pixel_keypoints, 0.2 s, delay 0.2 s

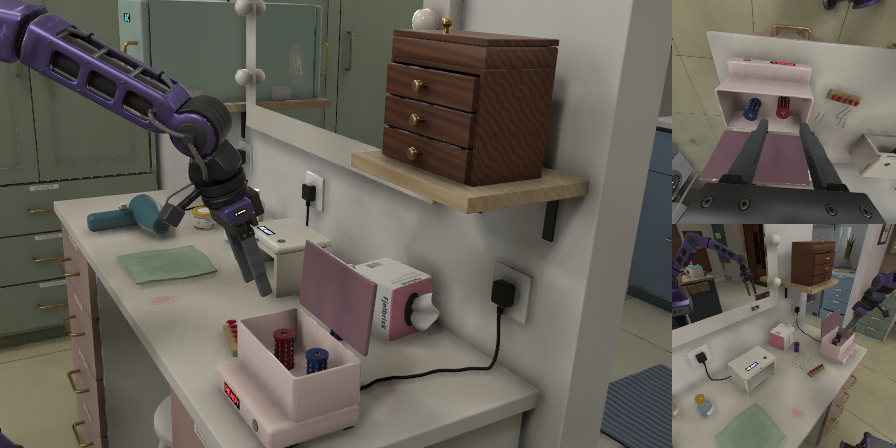R -117 82 1007, 24 86 46, -51 -29 81, 46. Camera 594, 4 -95 -31

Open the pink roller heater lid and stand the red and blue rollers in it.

done
